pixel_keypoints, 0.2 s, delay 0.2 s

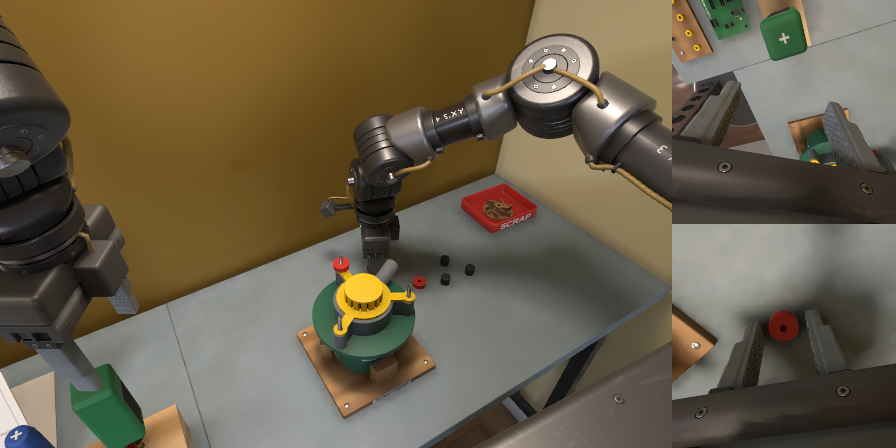R 73 81 846, 4 76 64, -1 -65 76, 38. L -218 109 410, 4 76 65, 3 -65 76, 74. Camera 1432, -4 -76 -65

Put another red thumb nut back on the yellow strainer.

R537494504537580504535549504 L211534498290612499248739498
